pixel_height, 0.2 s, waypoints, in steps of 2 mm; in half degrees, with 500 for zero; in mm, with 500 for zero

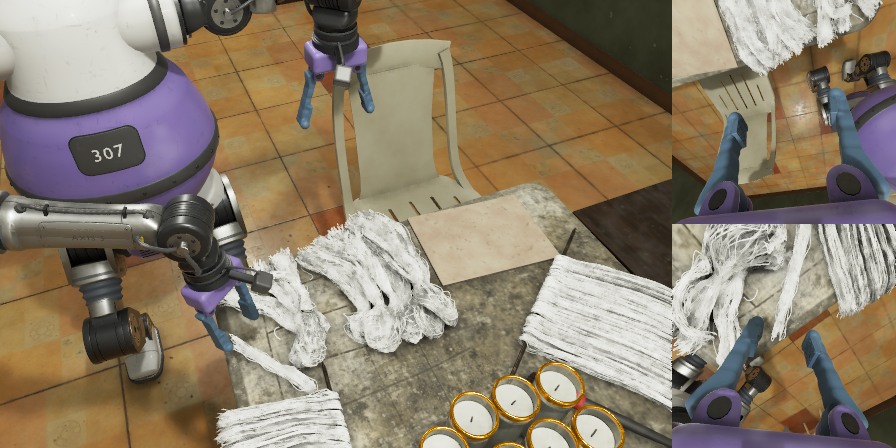R -160 700 429, 18 98 -11, -51 0 -86, 50. L -2 494 711, 0 100 0, -93 0 -37, 100. Camera 1500, 0 73 68, 100 0 0

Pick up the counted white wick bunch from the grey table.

R244343376 L335111503
